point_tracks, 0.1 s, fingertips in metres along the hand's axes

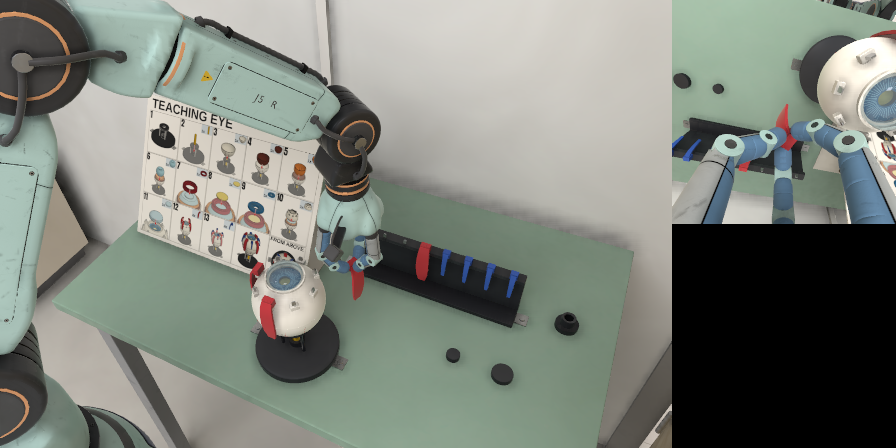R 29 58 849, 9 71 70, -71 -45 55, 10, tips 0 -6 145, 15 8 146, -14 7 146. Base. Camera 1646, -6 -72 -70
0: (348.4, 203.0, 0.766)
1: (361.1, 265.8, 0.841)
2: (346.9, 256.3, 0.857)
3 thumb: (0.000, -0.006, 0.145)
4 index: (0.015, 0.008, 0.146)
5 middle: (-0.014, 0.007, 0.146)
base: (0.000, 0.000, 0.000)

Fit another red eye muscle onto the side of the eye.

0: (330.5, 211.0, 0.738)
1: (343.6, 273.1, 0.816)
2: (331.8, 268.7, 0.825)
3 thumb: (0.000, -0.003, 0.143)
4 index: (0.002, 0.004, 0.141)
5 middle: (0.000, 0.003, 0.140)
